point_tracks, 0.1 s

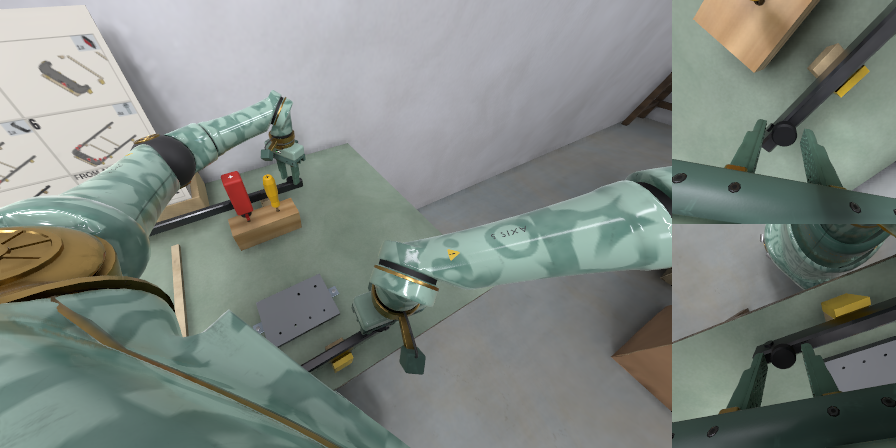R 85 191 436, -1 64 77, -94 26 -22, 40. L -148 -150 722, 0 65 76, -84 -42 35, 40. Base. Head 32 50. Camera 550, 0 -64 -77
0: (391.2, 298.0, 0.343)
1: (392.5, 316.0, 0.443)
2: (364.6, 327.0, 0.429)
10: (282.5, 142.3, 0.631)
11: (282.2, 173.4, 0.733)
12: (296.5, 179.9, 0.712)
base: (0.000, 0.000, 0.000)
head: (0.560, 0.873)

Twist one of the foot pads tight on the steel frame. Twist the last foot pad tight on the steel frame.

0: (391.2, 298.0, 0.343)
1: (383.4, 319.5, 0.438)
2: (374.0, 323.2, 0.434)
10: (282.5, 142.3, 0.631)
11: (286.8, 175.5, 0.726)
12: (291.6, 177.7, 0.719)
head: (0.558, 0.873)
